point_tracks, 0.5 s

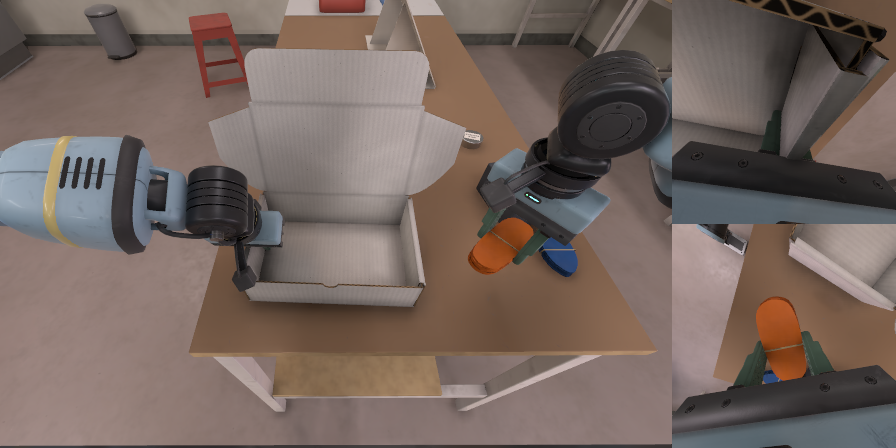R 237 25 429, 0 62 78, -62 -61 49, 46. L -139 36 564, 2 30 96, -100 -3 3, 9. Base. Head 0 52. Camera 484, 0 -62 -78
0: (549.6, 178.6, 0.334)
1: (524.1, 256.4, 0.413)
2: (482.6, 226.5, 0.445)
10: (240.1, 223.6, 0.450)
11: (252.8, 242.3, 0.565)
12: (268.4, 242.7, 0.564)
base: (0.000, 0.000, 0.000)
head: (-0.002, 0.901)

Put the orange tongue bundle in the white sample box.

0: (421.8, 156.0, 0.366)
1: (422.1, 222.0, 0.456)
2: (384.9, 215.0, 0.464)
10: (241.4, 227.5, 0.455)
11: (254.0, 244.1, 0.571)
12: (269.1, 244.6, 0.570)
head: (-0.002, 0.902)
